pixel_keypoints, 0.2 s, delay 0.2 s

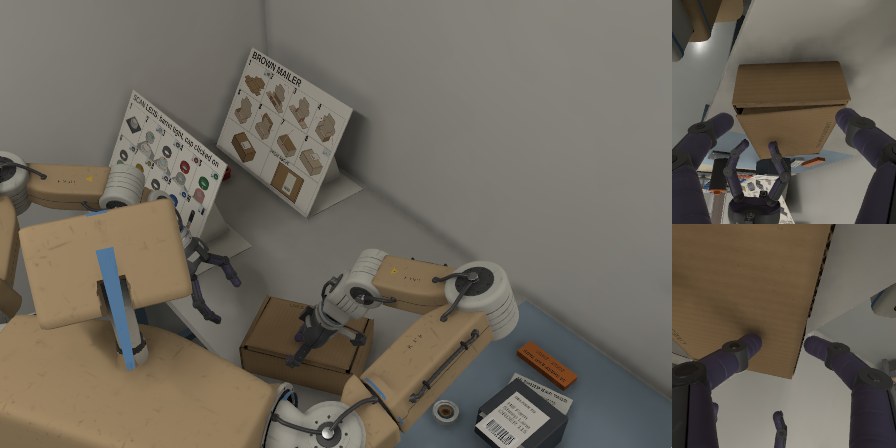R -78 238 1401, -45 51 74, -28 70 -66, 34, tips 0 -27 146, 0 24 146. L -221 149 1450, 52 74 44, 28 -63 73, 85, tips 0 51 146, 0 -51 147. Base. Camera 1983, 0 -76 -65

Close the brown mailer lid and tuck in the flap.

R489642512463672506453705499t500498500i500503500 L351544499398580501376638497t500499500i500500500 B500500500
